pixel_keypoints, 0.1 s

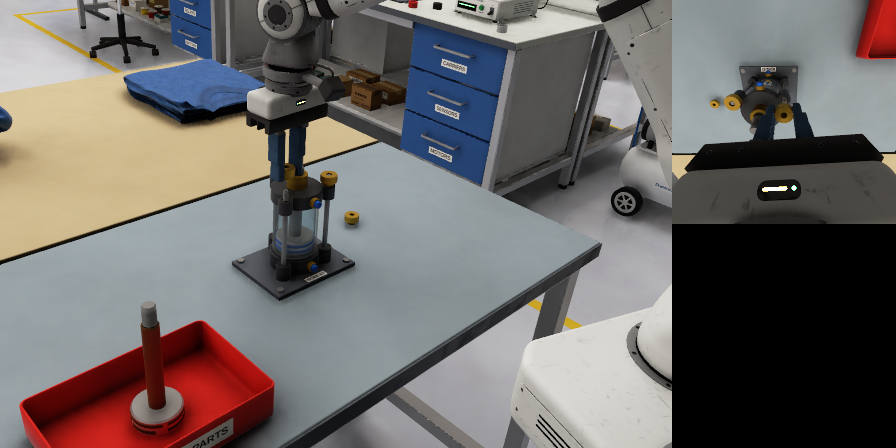R -71 -79 960, -6 86 50, -68 33 -66, 24. Camera 611, 7 -86 -50

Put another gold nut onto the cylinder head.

R451310507454425499446433514
